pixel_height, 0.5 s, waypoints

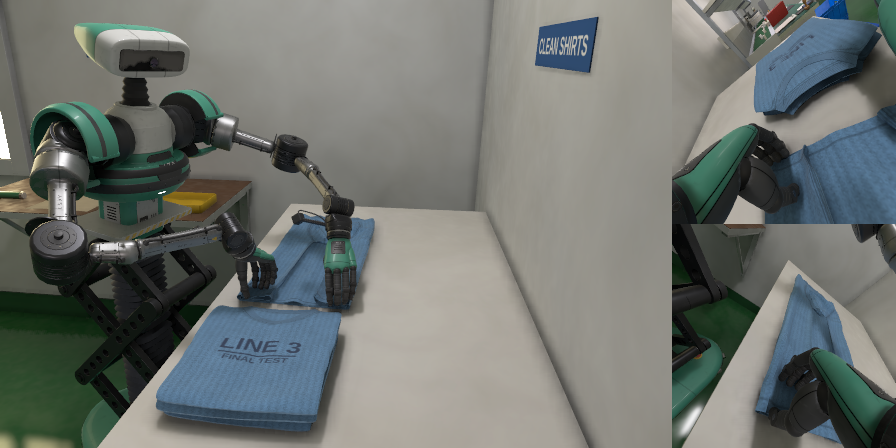R -210 566 1155, 0 100 2, 32 -1 95, 39, tips 15 20 124, 21 74 125, 4 74 126, -12 74 122, -28 76 109. L -8 567 1118, -1 100 -2, -2 2 100, 39, tips 15 -20 124, 21 -74 125, 4 -74 125, -13 -75 122, -27 -77 109. Base. Camera 589, 0 32 95, 100 0 0

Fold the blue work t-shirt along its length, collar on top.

R251289017500500500501t500500500i500500500m500501500r500500500l500500500 L331297015t500500500m500499501r500500500l500500500 B500500500
